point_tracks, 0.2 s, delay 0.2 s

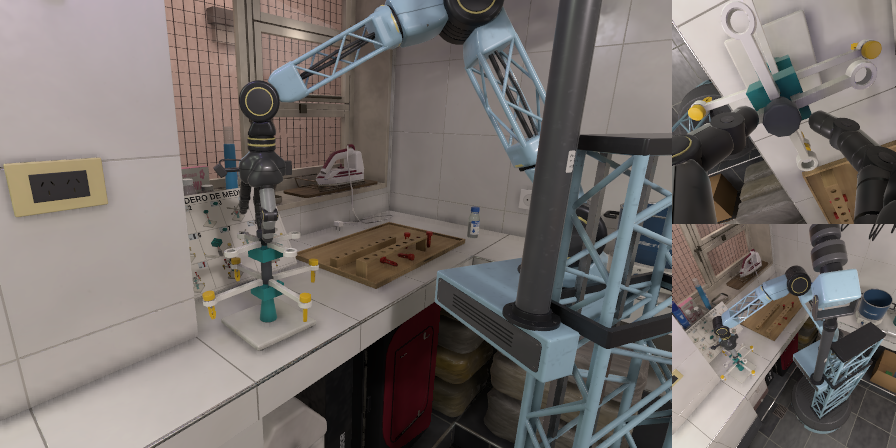R -165 7 893, -3 95 32, -36 -31 88, 47, tips 0 -36 176, 30 122 160, 0 34 178, -30 124 157. Base. Camera 503, 1 -96 -27
0: (261.7, 174.8, 0.855)
1: (266.3, 231.0, 0.864)
2: (260.7, 221.7, 0.923)
3: (0.000, -0.036, 0.176)
4: (0.030, 0.122, 0.160)
5: (0.000, 0.034, 0.178)
6: (-0.030, 0.124, 0.157)
base: (0.000, 0.000, 0.000)

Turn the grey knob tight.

0: (263.7, 174.3, 0.858)
1: (275.3, 228.8, 0.879)
2: (252.0, 223.2, 0.908)
3: (0.000, -0.037, 0.175)
4: (0.030, 0.125, 0.156)
